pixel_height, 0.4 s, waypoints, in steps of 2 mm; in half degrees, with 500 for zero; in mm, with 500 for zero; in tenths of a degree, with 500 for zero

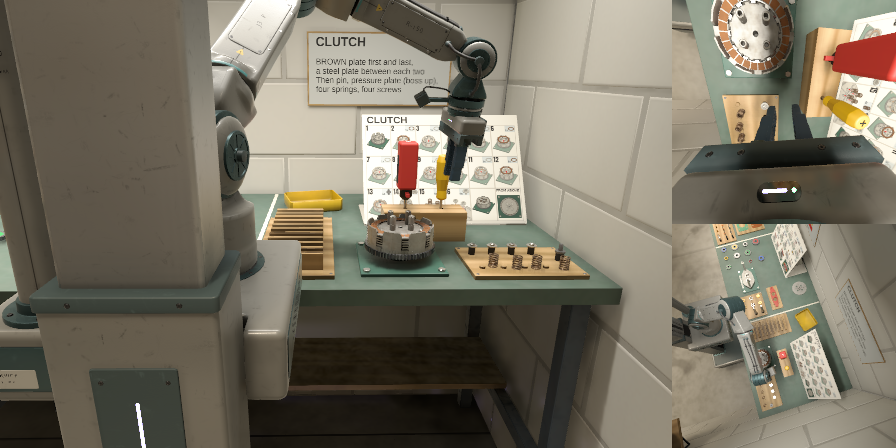R 240 196 953, -7 99 14, -15 -15 98, 22. Base. Camera 1155, 0 31 95, 100 -1 0

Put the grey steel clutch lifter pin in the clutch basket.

R521206448489510495500 B500500500
